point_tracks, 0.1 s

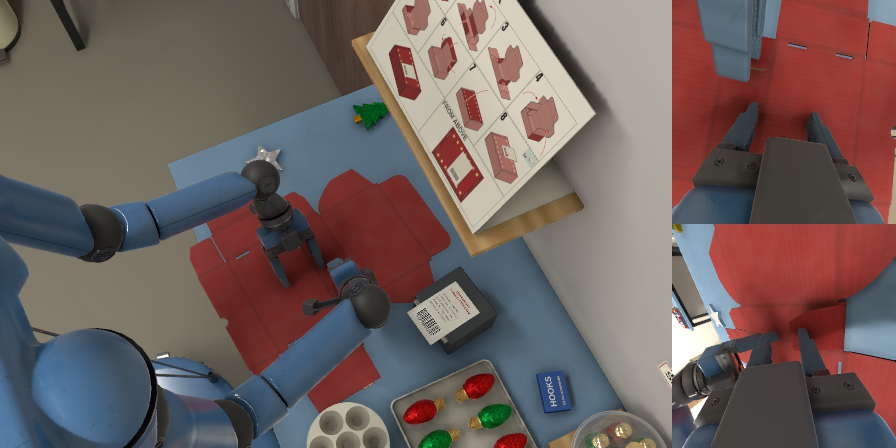R 9 100 1530, -21 -18 96, 43 87 25, 40. L -70 94 1571, 32 79 52, -86 48 -19, 70. Base. Camera 1479, -3 -43 -90
0: (353.7, 289.7, 1.414)
1: (332.8, 261.0, 1.522)
2: (345.8, 286.8, 1.537)
10: (278.9, 222.3, 1.509)
11: (280.9, 280.1, 1.563)
12: (319.5, 258.5, 1.580)
base: (0.000, 0.000, 0.000)

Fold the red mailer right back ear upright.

0: (350.6, 288.5, 1.420)
1: (330.8, 261.5, 1.530)
2: (344.9, 286.9, 1.543)
10: (279.2, 226.3, 1.519)
11: (280.8, 283.5, 1.574)
12: (319.2, 262.1, 1.591)
